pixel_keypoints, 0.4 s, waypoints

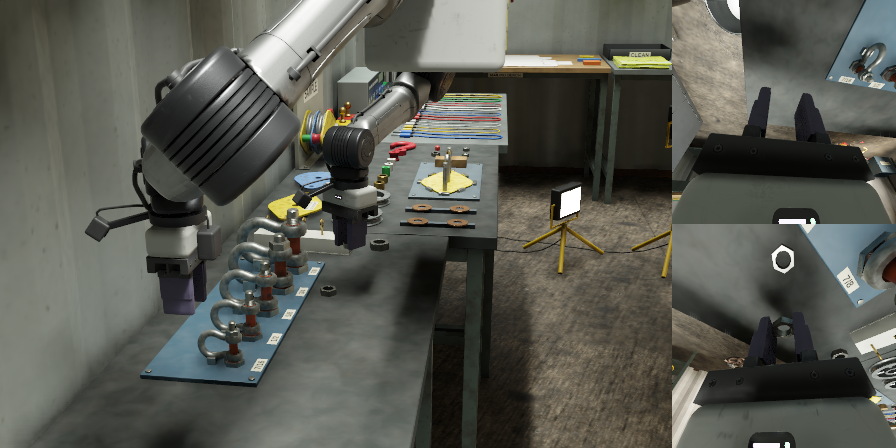R 26 28 1552, 2 95 30, -68 -21 70, 23. L -189 93 1058, 2 95 31, 18 -31 93, 33. Base. Camera 597, -2 -95 -31

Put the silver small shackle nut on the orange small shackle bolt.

R458425411464530417457526409 L342472500 B500500500
